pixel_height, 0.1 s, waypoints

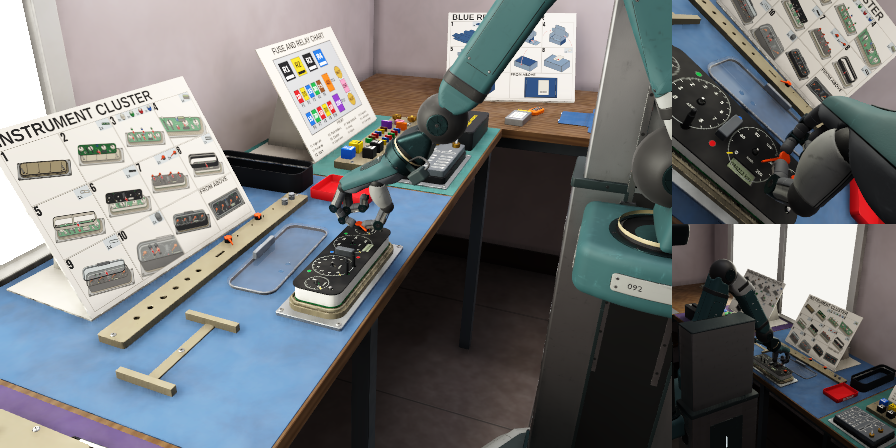R 34 453 926, -6 100 3, -93 -7 36, 3, tips 18 34 106, 19 58 107, 6 44 63. Base. Camera 514, 0 43 90, 100 1 0

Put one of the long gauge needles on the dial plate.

R358227062500500500498t501503498i501495498m500500500 B526500500
